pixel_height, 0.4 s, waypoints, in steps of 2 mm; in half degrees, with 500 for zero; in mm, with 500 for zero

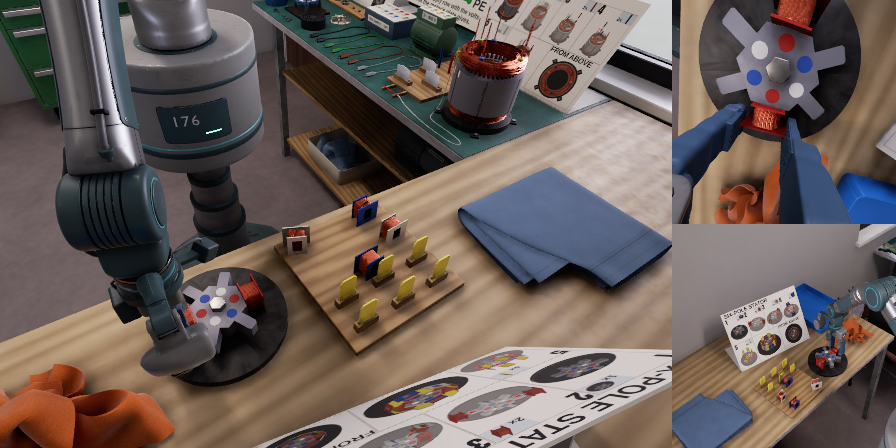R -198 513 277, 0 100 0, 52 0 -85, 47. Camera 1358, 2 71 70, 100 -3 0

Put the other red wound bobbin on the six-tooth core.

R180339422500500500515
